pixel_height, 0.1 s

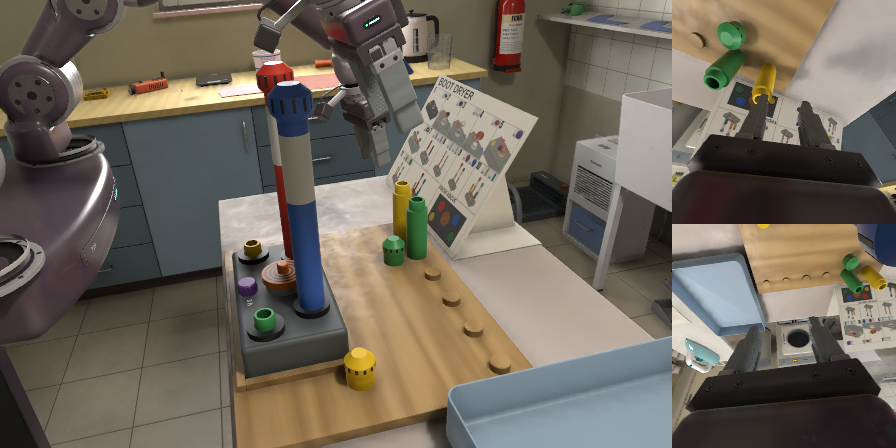R 54 155 567, 35 93 12, -30 -1 95, 66. L 53 346 949, 19 98 10, -46 -1 89, 43. Base. Camera 538, -3 46 89, 100 7 0

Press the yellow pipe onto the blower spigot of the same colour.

R392109383 L394162178502506496500
